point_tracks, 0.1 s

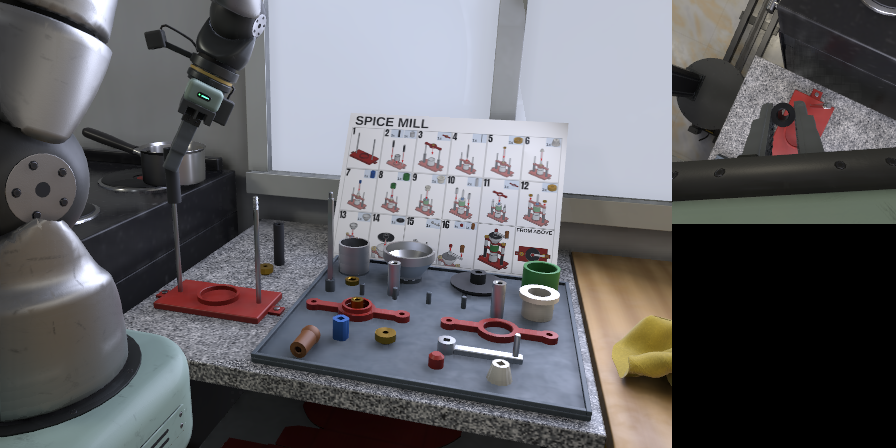R -235 -92 851, -45 88 18, -22 -30 93, 19. Camera 414, 1 -95 -30
0: (206.5, 83.1, 0.830)
1: (171.8, 162.0, 0.833)
2: (172.8, 156.7, 0.869)

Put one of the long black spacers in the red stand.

0: (203.1, 67.0, 0.859)
1: (169.8, 142.2, 0.871)
2: (170.3, 139.9, 0.890)
